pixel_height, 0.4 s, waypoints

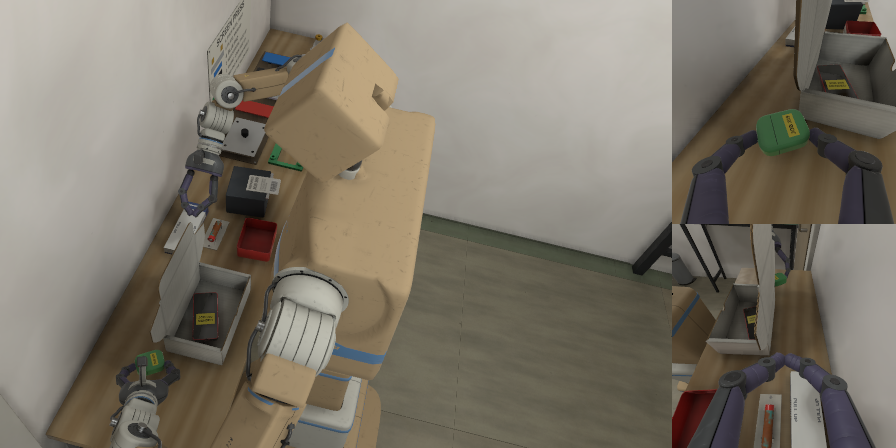R -217 1077 922, -16 64 -75, -98 0 21, 0, tips 0 -6 146, 0 7 146. L -258 1183 556, -12 60 79, 99 0 15, 56, tips 0 36 146, 0 -36 147. Base. Camera 1242, 10 76 65, 99 -13 0

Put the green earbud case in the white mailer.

R193210165500500500500t500502499i500496498 L182354104501490500485t500488498i500518497
